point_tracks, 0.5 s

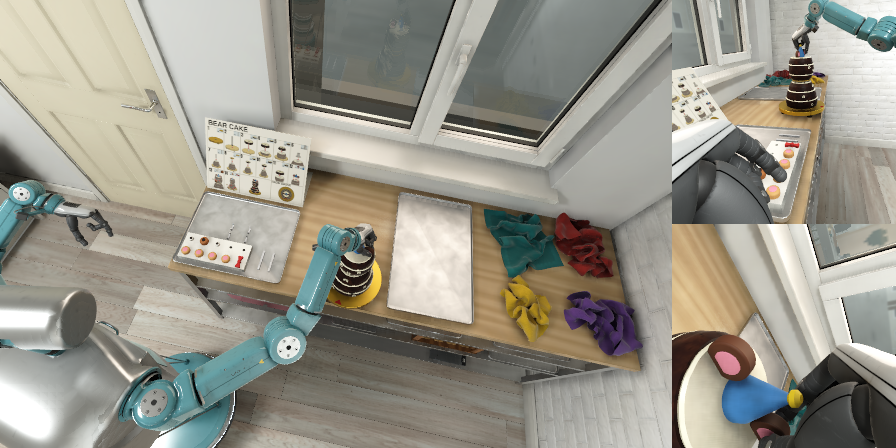R 105 81 1072, 40 63 67, 41 -77 48, 1, tips 15 35 124, 16 57 125, 7 44 67. L -767 43 1114, 29 87 40, -93 35 -11, 44, tips 15 -6 124, 15 -87 126, 6 -44 75. Base. Camera 1263, 7 -49 -87
0: (355.0, 224.7, 0.992)
1: (367.8, 251.8, 1.067)
2: (370.2, 246.4, 1.077)
3: (0.015, 0.035, 0.124)
4: (0.016, 0.057, 0.125)
5: (0.007, 0.044, 0.067)
10: (74.4, 202.9, 1.067)
11: (86.1, 240.0, 1.111)
12: (106.2, 232.8, 1.118)
13: (0.015, -0.006, 0.124)
14: (0.015, -0.087, 0.126)
15: (0.006, -0.044, 0.075)
base: (0.000, 0.000, 0.000)

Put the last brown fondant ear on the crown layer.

0: (354.7, 225.7, 0.997)
1: (367.3, 252.8, 1.072)
2: (370.0, 246.9, 1.082)
3: (0.015, 0.033, 0.124)
4: (0.016, 0.059, 0.125)
10: (74.3, 202.9, 1.067)
11: (86.1, 240.0, 1.111)
12: (106.1, 232.8, 1.118)
13: (0.015, -0.006, 0.125)
14: (0.015, -0.087, 0.125)
